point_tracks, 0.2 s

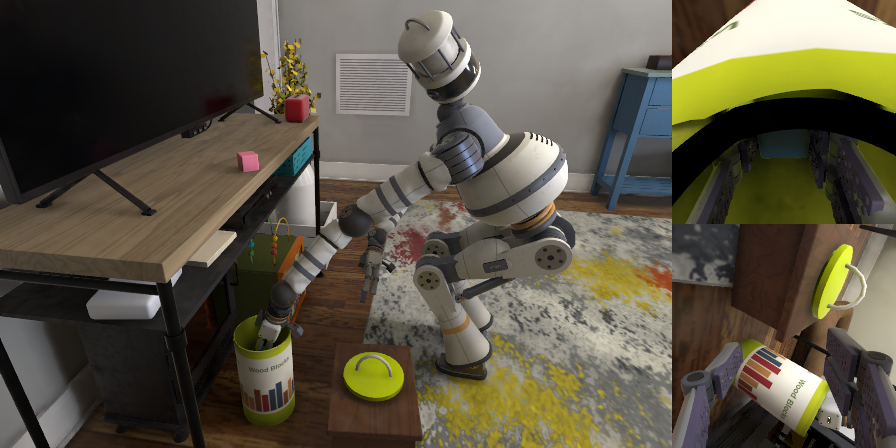R 103 235 1374, -21 80 -56, 21 -53 -82, 70. L -213 371 1185, -33 81 49, -20 45 -87, 39. Camera 1046, 0 -90 -43
0: (371.0, 262.4, 1.442)
1: (361.9, 297.7, 1.411)
2: (369.1, 287.4, 1.337)
10: (272.3, 322.1, 1.125)
11: (258.2, 358.0, 1.159)
12: (265.4, 343.3, 1.210)

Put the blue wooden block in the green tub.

0: (371.1, 262.4, 1.442)
1: (361.9, 297.7, 1.411)
2: (369.1, 287.4, 1.337)
10: (272.5, 322.1, 1.126)
11: (257.6, 359.7, 1.153)
12: (266.2, 341.7, 1.216)
